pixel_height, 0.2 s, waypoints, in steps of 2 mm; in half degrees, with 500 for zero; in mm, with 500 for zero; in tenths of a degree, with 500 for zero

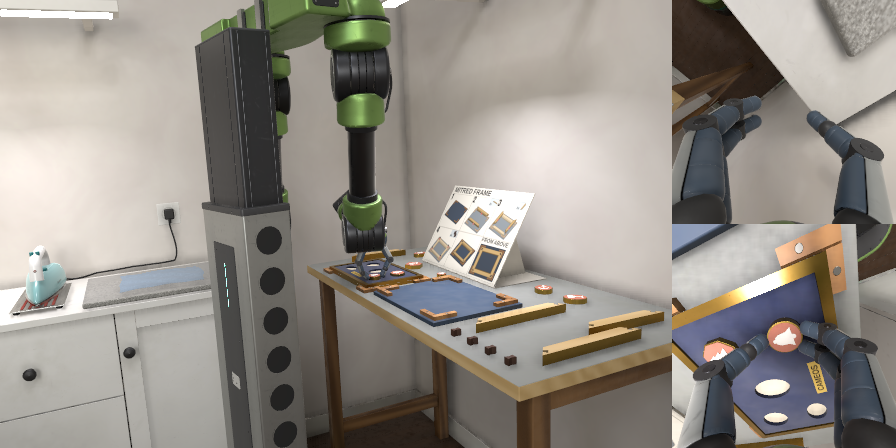R 96 420 1620, 0 100 0, -99 0 -13, 32, tips 0 -25 145, 12 25 146, -12 23 146. L -357 349 1970, 0 100 0, -93 0 38, 50, tips 0 34 145, 12 -33 147, -12 -33 147. Base. Camera 1292, -1 15 99, 100 6 0

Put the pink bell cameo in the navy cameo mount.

R373272437500500500504t500497500i500503500m500503500 L247239472500500500501t500500500i500500500m500500500 B500500500
